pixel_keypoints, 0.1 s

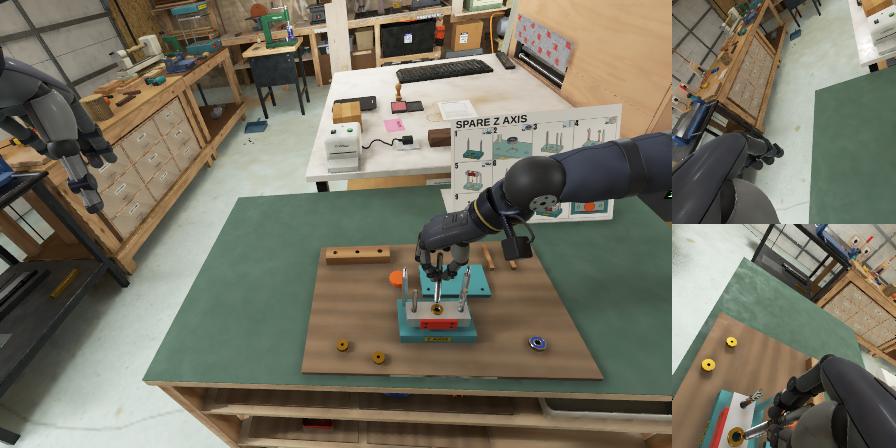R 187 89 567, 14 75 65, -93 -13 35, 4, tips 16 36 124, 23 54 125, 7 55 126, -10 43 56, -22 42 51. L -265 -54 348, 13 75 64, 44 54 -72, 96, tips 15 12 123, 21 -106 124, 4 -106 125, -13 -107 122, -28 -104 102. Base. Camera 646, -13 -75 -64

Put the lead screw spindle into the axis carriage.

R610504495609580496599578492t500507498i499496499m500496498r500499500l500500501 L177250502 B500500500
